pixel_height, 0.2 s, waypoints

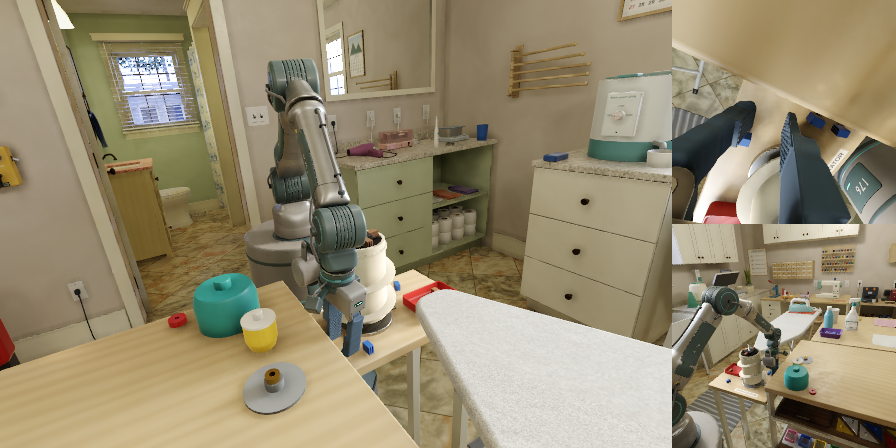R -40 442 558, -11 98 14, -61 -17 77, 36. Camera 481, -3 34 94, 100 9 0

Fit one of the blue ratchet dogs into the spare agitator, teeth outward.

R348334045503476499500
